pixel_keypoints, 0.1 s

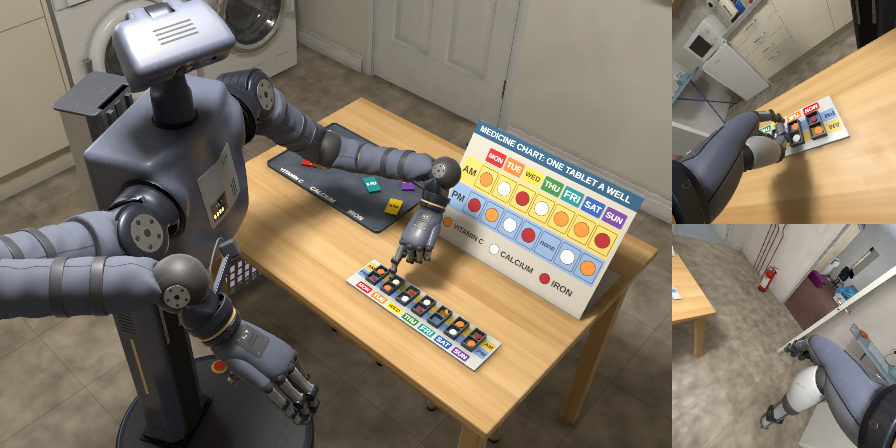R -89 231 1007, 0 74 67, 95 22 -24, 96, tips 15 -12 123, 21 106 124, 4 106 125, -13 107 122, -28 104 102. L 170 87 1669, -2 76 65, 52 -54 66, 0, tips 32 -78 95, 28 -110 121, 5 -40 64, -10 -38 59, -22 -37 54. Base. Camera 1236, 0 -74 -67

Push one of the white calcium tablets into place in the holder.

R430665500398731500474764500 L591511489588566490584574489t500500500i500500500m500500500r500500500l500500500
